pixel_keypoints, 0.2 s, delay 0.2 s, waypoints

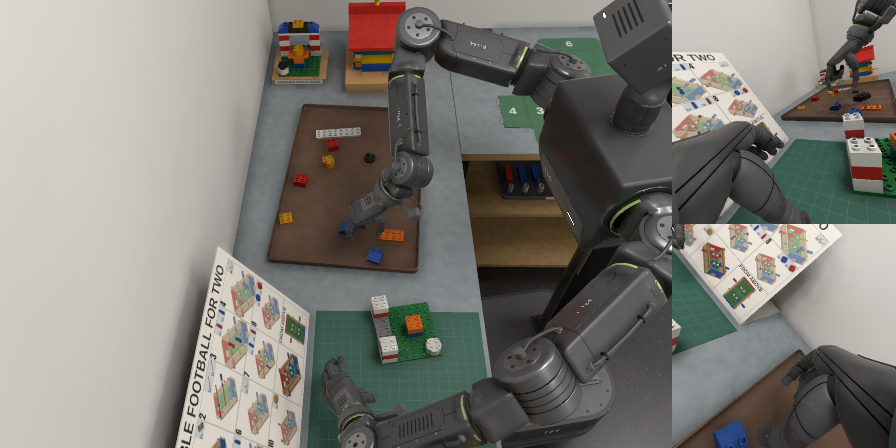R 64 24 1228, 4 60 80, -98 16 -8, 33, tips 13 8 104, 13 71 105, 5 37 62, -8 33 54, -18 33 49. L 37 301 1063, 24 5 97, 68 71 -21, 81, tips 13 10 103, 18 -89 104, 3 -90 105, -11 -90 102, -24 -88 86. Base. Camera 1093, -5 -61 -79

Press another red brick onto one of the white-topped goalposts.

R518407559529457553507461555t500500500i499500500m500500501r500500502l500500499 L504752500536759500501700500t500500500i500500500 B501500500
